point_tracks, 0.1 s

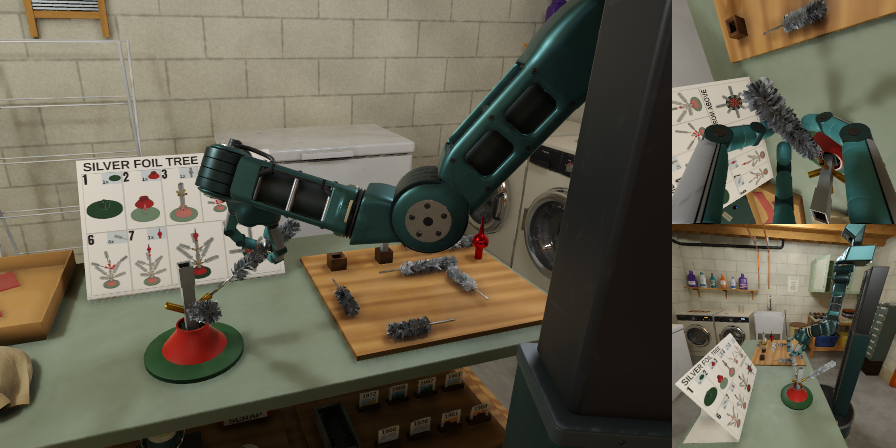R -129 33 843, -6 64 77, -40 69 -61, 30, tips 0 -20 149, 28 16 152, -16 9 149. Base. Camera 526, 1 -93 -37
0: (257.2, 195.1, 0.751)
1: (268.5, 231.7, 0.858)
2: (254.5, 252.1, 0.828)
3: (0.000, -0.020, 0.149)
4: (0.028, 0.016, 0.152)
5: (-0.016, 0.009, 0.149)
base: (0.000, 0.000, 0.000)

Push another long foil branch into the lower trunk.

0: (250.6, 196.2, 0.746)
1: (262.0, 235.1, 0.849)
2: (252.2, 249.6, 0.828)
3: (0.002, -0.010, 0.145)
4: (-0.006, -0.006, 0.129)
5: (0.001, 0.014, 0.143)
